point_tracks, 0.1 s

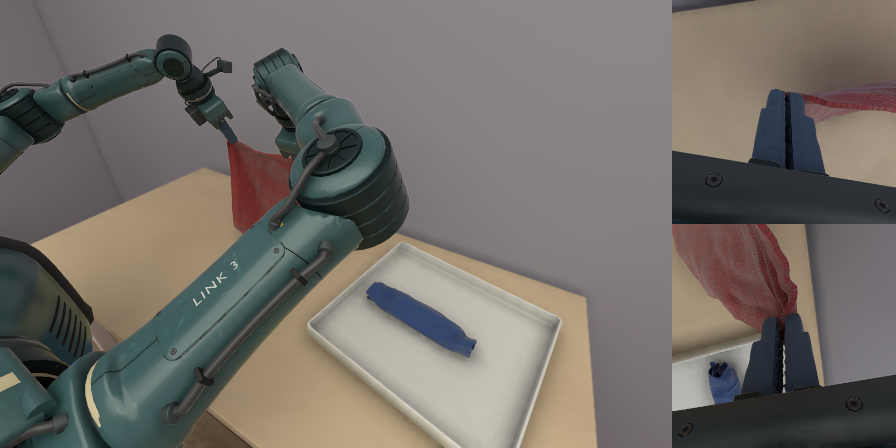R -36 -129 652, 24 45 86, 42 -85 33, 4. L -258 -214 765, 22 47 85, 65 58 -49, 2. Base. Camera 548, 1 -82 -58
0: (297.6, 118.4, 0.549)
1: (315.0, 165.6, 0.648)
2: (320.1, 156.5, 0.656)
10: (200.7, 95.3, 0.662)
11: (231.8, 137.6, 0.759)
12: (227.5, 133.6, 0.770)
base: (0.000, 0.000, 0.000)

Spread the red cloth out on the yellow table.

0: (306.6, 106.3, 0.542)
1: (325.2, 153.0, 0.644)
2: (330.6, 142.7, 0.650)
10: (207.3, 83.7, 0.654)
11: (240.3, 125.0, 0.754)
12: (236.7, 120.9, 0.764)
